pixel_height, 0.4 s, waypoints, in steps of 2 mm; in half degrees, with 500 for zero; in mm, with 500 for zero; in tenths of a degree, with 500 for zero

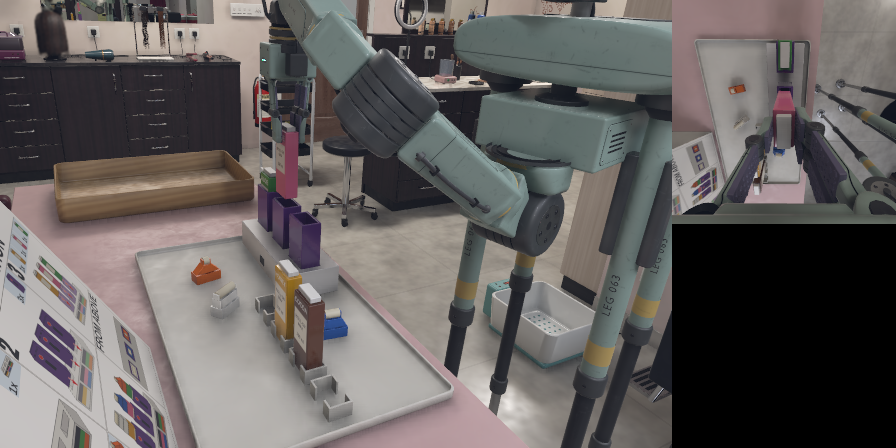R -76 218 909, 0 100 0, 89 0 45, 24. Base. Camera 1343, 2 40 92, 100 -5 0

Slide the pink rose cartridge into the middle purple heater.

R286133559500500500491 B500500500
